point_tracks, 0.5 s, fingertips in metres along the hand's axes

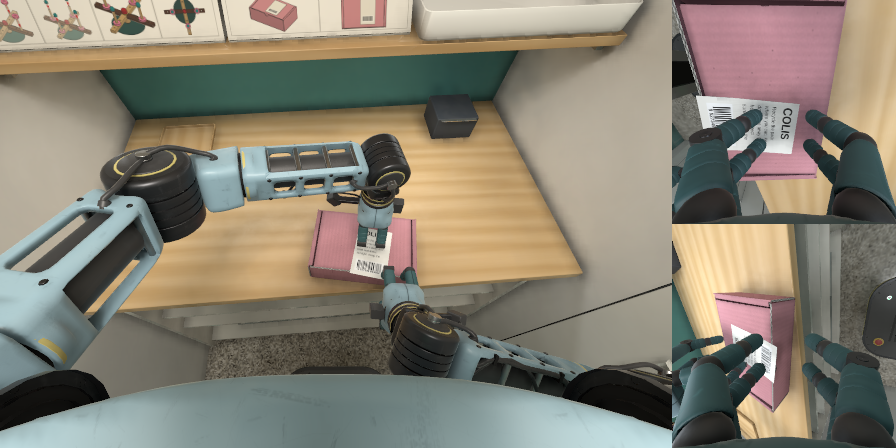R 111 130 562, 4 -8 100, -6 100 8, 43, tips 19 -29 131, 19 30 131, -19 29 131, -19 -29 131. L 76 13 639, 2 47 88, 12 -88 47, 44, tips 19 30 131, 19 -30 131, -19 -28 131, -19 30 131. Base. Head 0 60. Camera 647, 0 -50 -86
0: (404.8, 315.3, 0.443)
1: (393.9, 274.7, 0.560)
2: (391.5, 306.7, 0.565)
3 thumb: (0.019, -0.029, 0.131)
4 index: (0.019, 0.030, 0.131)
5 middle: (-0.019, 0.029, 0.131)
6 ring: (-0.019, -0.029, 0.131)
10: (375.7, 199.1, 0.534)
11: (371.0, 216.4, 0.654)
12: (369.1, 242.4, 0.624)
13 thumb: (0.019, 0.030, 0.131)
14 index: (0.019, -0.030, 0.131)
15 middle: (-0.019, -0.028, 0.131)
16 ring: (-0.019, 0.030, 0.131)
base: (0.000, 0.000, 0.000)
head: (-0.001, 1.040)

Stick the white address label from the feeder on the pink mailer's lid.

0: (387.0, 307.4, 0.459)
1: (380.6, 273.9, 0.577)
2: (378.5, 296.8, 0.581)
3 thumb: (0.019, -0.021, 0.131)
4 index: (0.019, 0.022, 0.131)
5 middle: (-0.019, 0.021, 0.131)
6 ring: (-0.019, -0.021, 0.131)
10: (319.6, 206.0, 0.525)
11: (339.2, 222.6, 0.640)
12: (336.1, 249.4, 0.610)
15 middle: (-0.019, -0.030, 0.131)
